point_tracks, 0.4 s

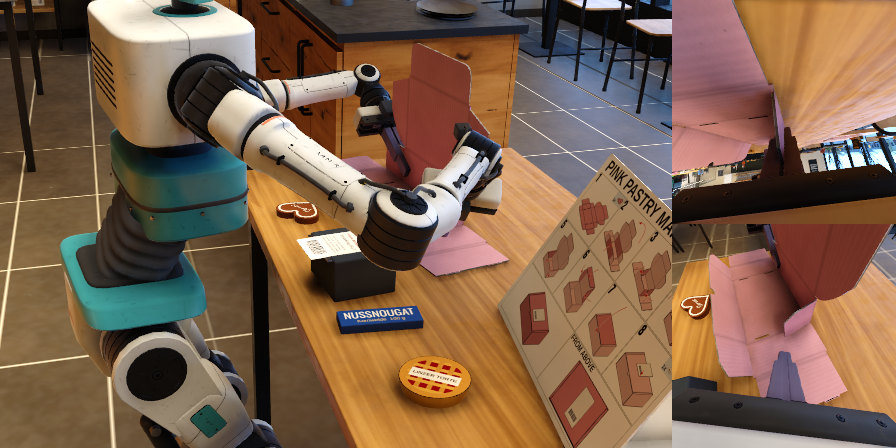R 192 7 1546, -9 43 90, 99 15 3, 0. L 155 -118 1840, 34 81 -48, 91 -16 38, 3. Base. Camera 1511, 1 -90 -43
0: (456.2, 196.3, 1.438)
1: (436.4, 226.3, 1.545)
2: (447.3, 228.0, 1.546)
10: (386.5, 125.5, 1.897)
11: (411.8, 167.1, 1.844)
12: (402.5, 168.5, 1.835)
base: (0.000, 0.000, 0.000)

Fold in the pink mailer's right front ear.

0: (438.9, 194.1, 1.416)
1: (424.0, 234.2, 1.514)
2: (434.2, 239.4, 1.508)
10: (386.2, 126.8, 1.898)
11: (411.1, 168.5, 1.845)
12: (402.9, 169.8, 1.837)
